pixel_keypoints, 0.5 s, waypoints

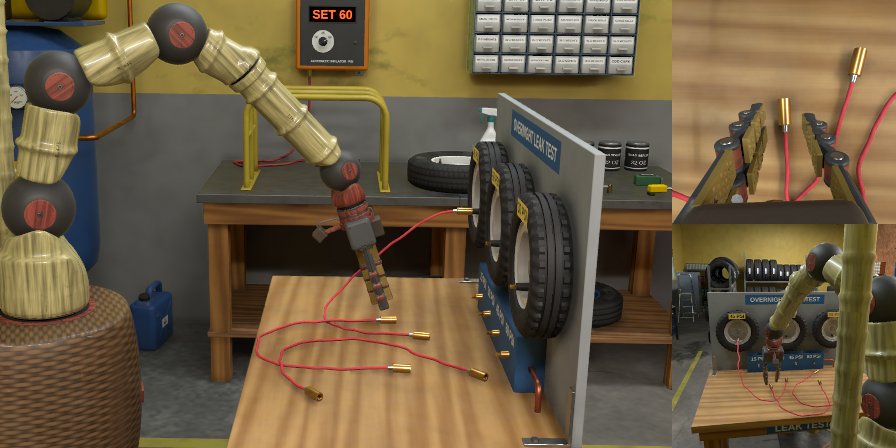R 92 149 1891, 30 92 25, 5 24 -97, 38. Camera 657, 1 -97 -24

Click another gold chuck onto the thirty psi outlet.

R531547504
